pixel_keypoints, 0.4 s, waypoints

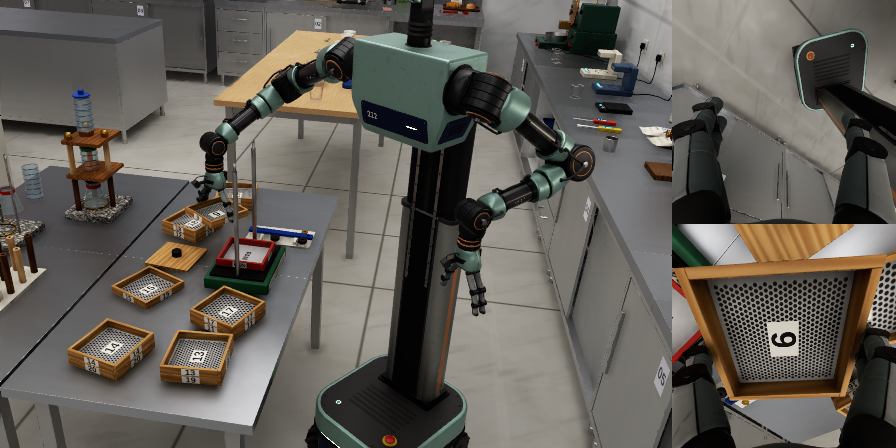R -400 -44 2153, -5 89 45, -71 -35 61, 126, tips 0 -83 140, 12 82 141, -12 82 142. L 330 187 1701, -4 89 45, -47 -41 78, 126, tips 0 75 145, 12 -74 147, -12 -74 147. Base. Camera 1085, 4 -89 -45

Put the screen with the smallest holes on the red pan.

R380429500393489500369467500t500531510i500477508m500473509 L630545500606584500642625501 B443540387
